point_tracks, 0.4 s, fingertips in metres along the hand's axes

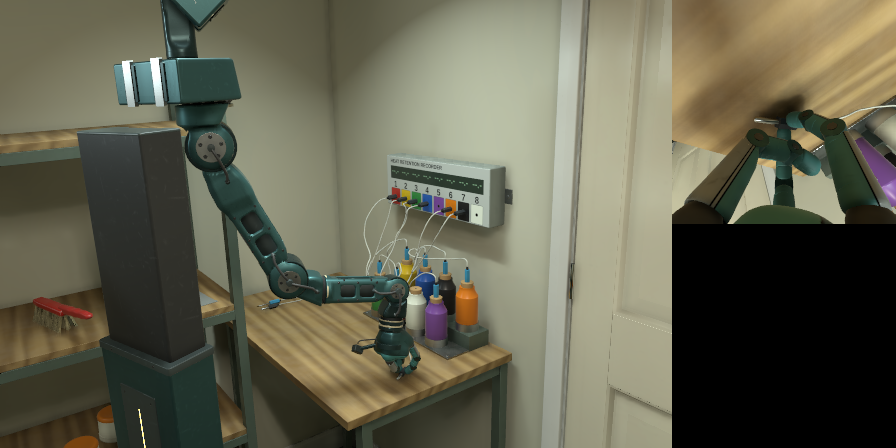R 172 380 1470, 27 77 59, 42 -64 64, 20, tips 0 29 106, 11 6 152, -11 7 152. Base. Camera 755, -5 -97 -25
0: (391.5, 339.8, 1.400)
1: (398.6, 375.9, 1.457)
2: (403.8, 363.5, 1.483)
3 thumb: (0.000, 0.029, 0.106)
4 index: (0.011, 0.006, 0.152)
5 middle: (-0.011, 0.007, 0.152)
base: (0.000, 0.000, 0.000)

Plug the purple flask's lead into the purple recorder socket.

0: (391.5, 336.3, 1.397)
1: (399.5, 370.2, 1.459)
2: (402.8, 362.7, 1.475)
4 index: (-0.008, -0.005, 0.140)
5 middle: (0.006, -0.003, 0.142)
